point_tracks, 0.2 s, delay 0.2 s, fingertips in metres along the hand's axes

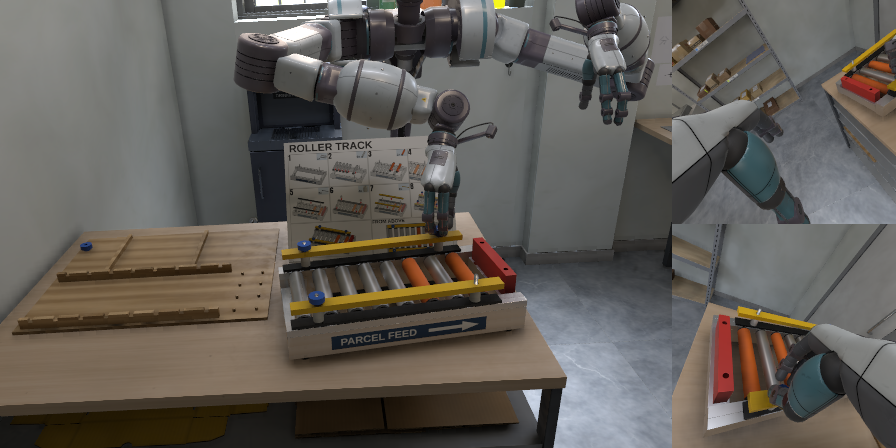R 231 0 1226, 5 93 36, -44 35 -83, 13, tips 35 48 149, 33 80 154, 9 82 154. L 617 -270 1318, 5 91 42, -4 -42 91, 119, tips 21 14 152, 30 -130 154, 6 -130 154. Base. Camera 1512, -5 -91 -42
0: (441.1, 170.1, 1.182)
1: (442.1, 220.2, 1.239)
2: (437.9, 225.4, 1.212)
3 thumb: (0.035, 0.048, 0.149)
4 index: (0.033, 0.080, 0.154)
5 middle: (0.009, 0.082, 0.154)
10: (604.1, 56.2, 1.268)
11: (583.2, 102.2, 1.381)
12: (610.5, 115.8, 1.255)
13 thumb: (0.021, 0.014, 0.152)
14 index: (0.030, -0.130, 0.154)
15 middle: (0.006, -0.130, 0.154)
base: (0.000, 0.000, 0.000)

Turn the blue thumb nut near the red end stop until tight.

0: (439.9, 171.7, 1.187)
1: (442.1, 219.3, 1.256)
2: (434.6, 228.8, 1.207)
3 thumb: (0.020, 0.028, 0.153)
4 index: (0.034, 0.085, 0.154)
5 middle: (0.009, 0.086, 0.155)
10: (603.6, 55.8, 1.268)
11: (582.8, 101.9, 1.381)
12: (610.1, 115.4, 1.255)
